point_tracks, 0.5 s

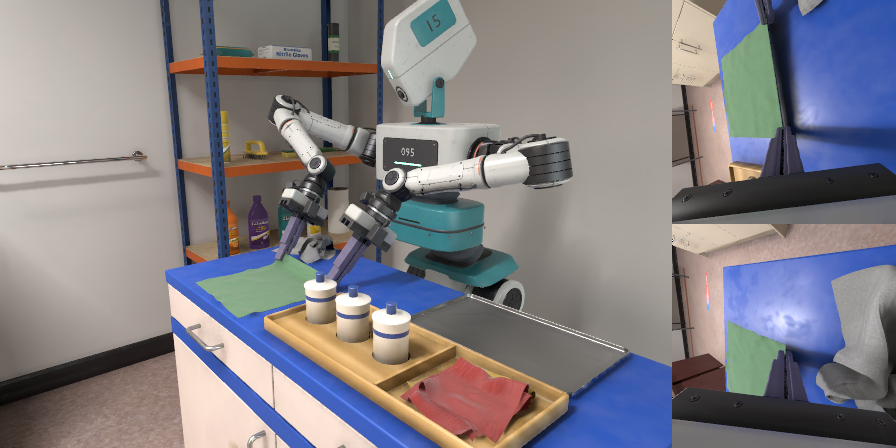R -139 84 1255, -39 90 -22, 67 44 61, 2. L -8 125 1082, -57 82 5, 67 43 60, 2. Base. Camera 404, -1 -97 -24
0: (299.7, 214.1, 1.281)
1: (277.7, 254.1, 1.248)
2: (283.9, 257.4, 1.262)
10: (362.4, 235.3, 1.076)
11: (334.5, 281.4, 1.088)
12: (327.9, 277.8, 1.075)
base: (0.000, 0.000, 0.000)

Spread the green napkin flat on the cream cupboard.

0: (297.6, 212.8, 1.277)
1: (272.9, 251.6, 1.240)
2: (284.3, 257.6, 1.264)
10: (361.0, 234.0, 1.071)
11: (336.0, 282.0, 1.088)
12: (323.9, 275.5, 1.064)
